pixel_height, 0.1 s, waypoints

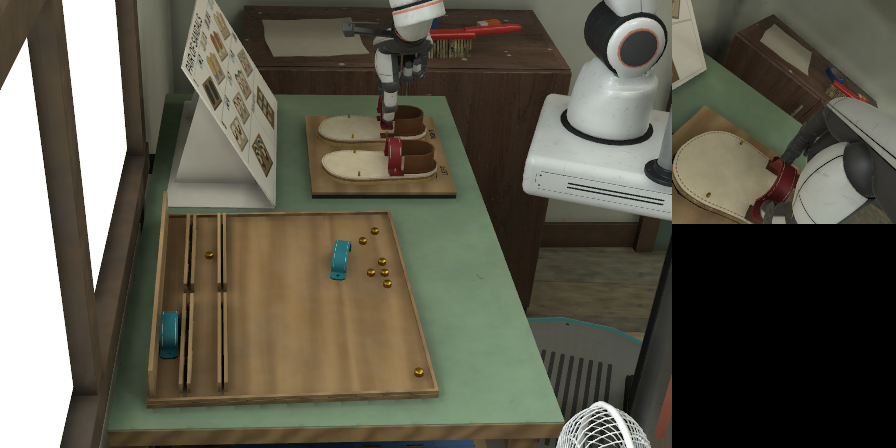R 133 846 1755, 1 100 0, -6 0 100, 31, tips 21 31 176, 21 103 178, 9 63 91, -14 60 82, -31 58 74. Base. Camera 923, 2 54 84, 100 -4 0

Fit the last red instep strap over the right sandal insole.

R385106073500500500485t500506499i501495499m500499501r499500501l501500500 B500500500
